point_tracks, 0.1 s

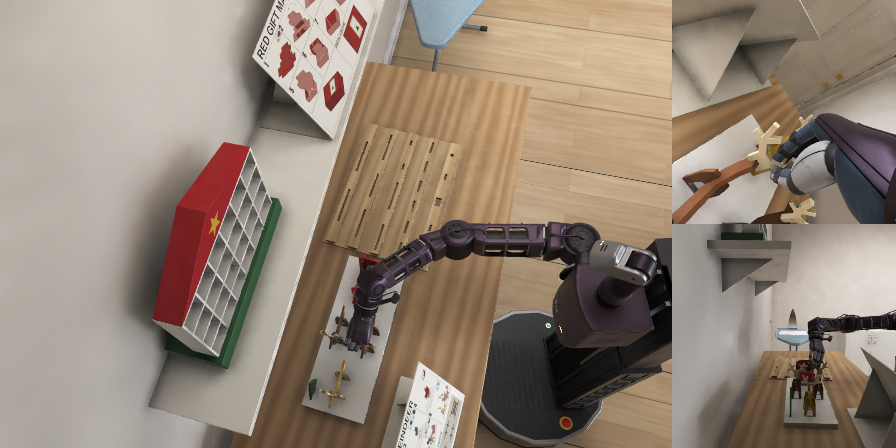R 65 327 1636, -17 49 86, -13 85 -51, 2, tips 12 34 104, 18 50 106, 3 47 105, -10 58 103, -23 59 92. Base. Camera 1794, -8 -42 -90
0: (367.3, 325.5, 1.534)
1: (358.6, 336.5, 1.642)
2: (357.7, 343.9, 1.631)
3: (0.012, 0.034, 0.104)
4: (0.018, 0.050, 0.106)
5: (0.003, 0.047, 0.105)
6: (-0.010, 0.058, 0.103)
7: (-0.023, 0.059, 0.092)
base: (0.000, 0.000, 0.000)

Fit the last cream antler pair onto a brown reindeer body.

0: (367.2, 325.9, 1.538)
1: (358.5, 336.9, 1.646)
2: (357.7, 343.9, 1.636)
3: (0.012, 0.043, 0.101)
4: (0.018, 0.046, 0.105)
5: (0.003, 0.042, 0.103)
6: (-0.010, 0.059, 0.103)
7: (-0.023, 0.060, 0.092)
